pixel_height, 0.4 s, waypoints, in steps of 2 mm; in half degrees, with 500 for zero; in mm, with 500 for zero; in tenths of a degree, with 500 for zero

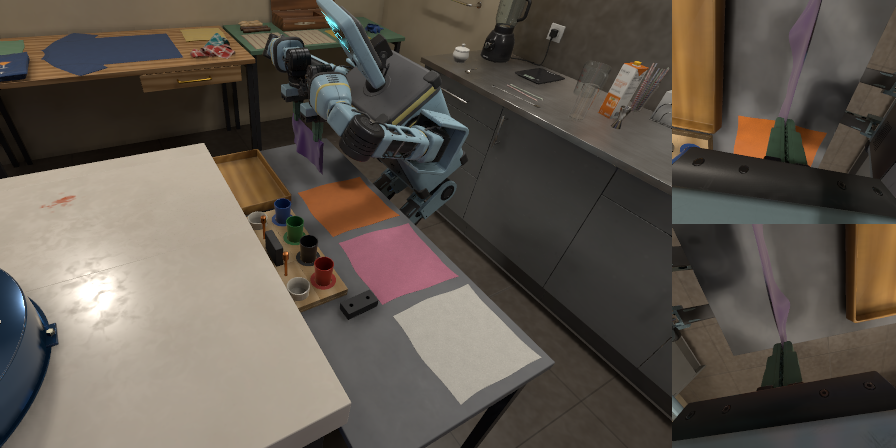R -96 652 1367, 0 100 1, -88 0 -48, 2. L -18 652 1219, 0 100 0, 88 0 48, 2. Base. Camera 1604, 5 65 76, 100 -7 0

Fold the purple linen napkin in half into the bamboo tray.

R296116477500500500503 L315137477499500500503
